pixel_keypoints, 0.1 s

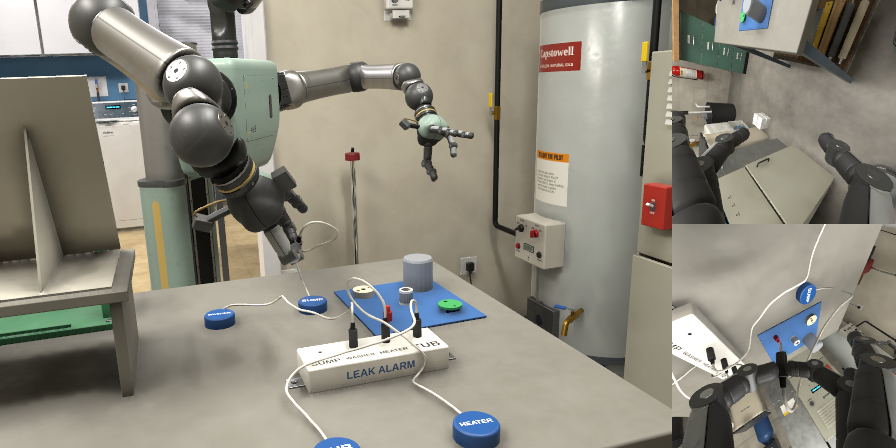R -58 33 873, 45 60 66, -21 -64 73, 6, tips 0 -14 129, 23 78 145, 0 9 132, -23 78 144. L 274 -155 1519, 19 84 -50, -36 54 76, 80, tips 0 50 145, 23 -103 129, 0 -48 146, -23 -103 129. Base. Camera 391, -4 -97 -23

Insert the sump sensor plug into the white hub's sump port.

R417476467469561463465550461t500524481i500500500m500465463r500500500 L592356500595427502616389498t500500500i500500500m500500500r500500500 B500500500
